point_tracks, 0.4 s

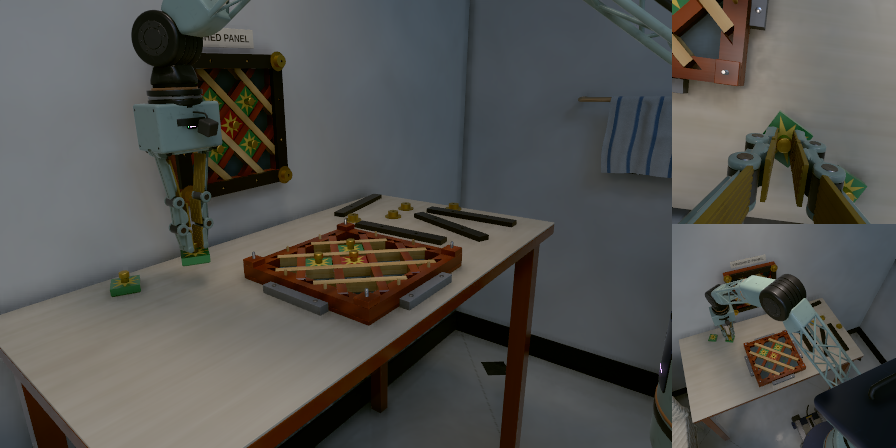R -263 24 869, 3 96 29, -66 24 -71, 16. Base. Camera 359, -3 -96 -29
0: (183.9, 171.6, 0.834)
1: (200.5, 233.5, 0.882)
2: (183.2, 238.6, 0.856)
base: (0.000, 0.000, 0.000)

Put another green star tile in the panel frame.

0: (223.7, 153.2, 0.814)
1: (235.1, 218.6, 0.856)
2: (225.4, 221.1, 0.843)
